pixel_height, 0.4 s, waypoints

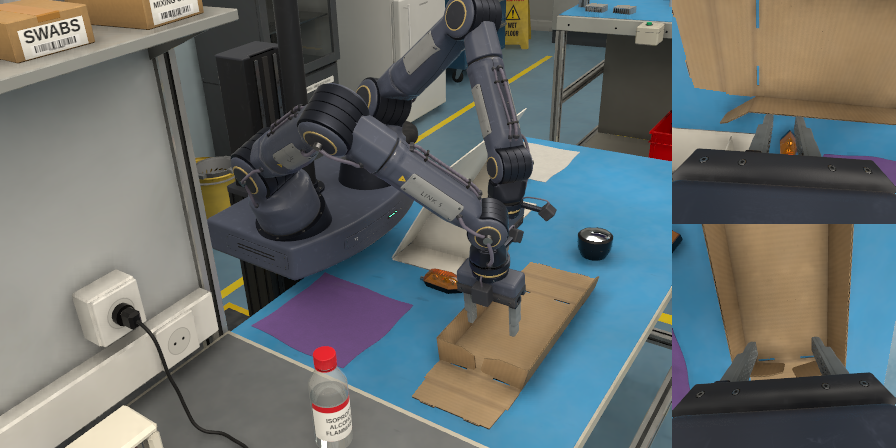R 225 792 1066, 8 99 12, 80 0 -59, 72. L 274 787 1267, -7 100 5, -59 0 -81, 28. Base. Camera 880, -4 47 88, 100 8 0

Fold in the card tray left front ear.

R499319073492500506523 L495246095507500509479
